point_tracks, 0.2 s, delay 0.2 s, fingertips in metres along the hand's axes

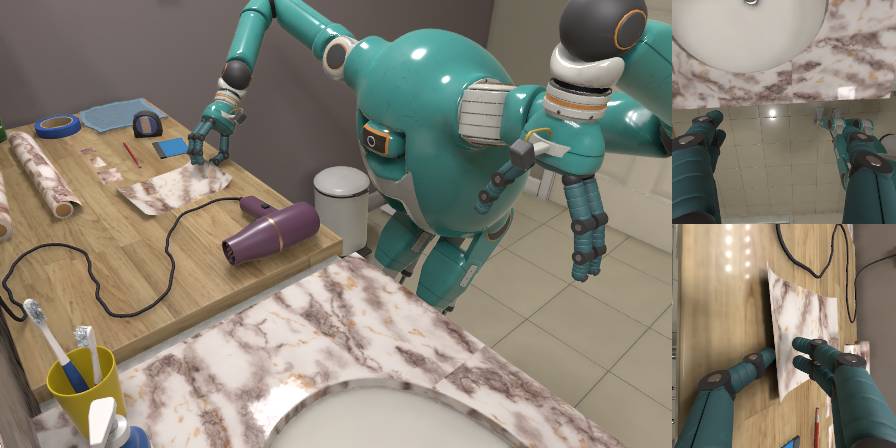R -311 -147 1159, -29 93 -22, -50 -34 -80, 18, tips 0 -18 145, 12 17 147, -12 17 147. L 232 9 583, -6 84 54, -55 -48 69, 126, tips 0 75 145, 12 -74 147, -12 -74 147. Camera 558, 0 -83 -56
0: (220.2, 115.7, 1.185)
1: (208.8, 164.2, 1.174)
2: (197.3, 157.0, 1.144)
3 thumb: (0.000, -0.018, 0.145)
4 index: (0.012, 0.017, 0.147)
5 middle: (-0.012, 0.017, 0.147)
10: (562.3, 136.3, 0.519)
11: (484.1, 203.3, 0.633)
12: (586.1, 263.8, 0.533)
13 thumb: (0.000, 0.075, 0.145)
14 index: (0.012, -0.074, 0.147)
15 middle: (-0.012, -0.074, 0.147)

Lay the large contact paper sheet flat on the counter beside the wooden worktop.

0: (220.1, 116.1, 1.186)
1: (205.9, 162.9, 1.167)
2: (199.9, 159.2, 1.151)
3 thumb: (0.000, -0.006, 0.146)
4 index: (0.012, 0.006, 0.146)
5 middle: (-0.012, 0.006, 0.146)
10: (561.9, 136.4, 0.518)
11: (483.9, 203.4, 0.633)
12: (585.8, 264.0, 0.533)
